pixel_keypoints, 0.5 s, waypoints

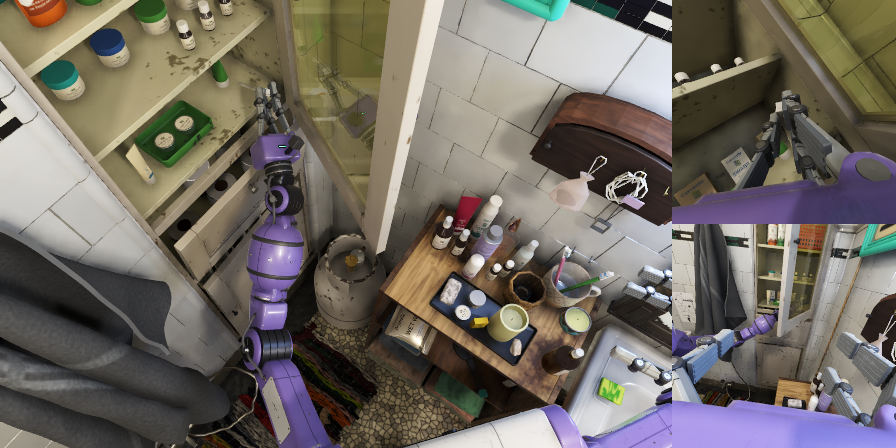R 449 139 710, -85 -40 34, 53 -70 48, 128. L -166 -295 1047, -20 -97 10, 84 -12 52, 9. Camera 1224, 0 -46 -89

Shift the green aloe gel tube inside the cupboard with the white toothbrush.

R863687500 L414386464398315464390319477
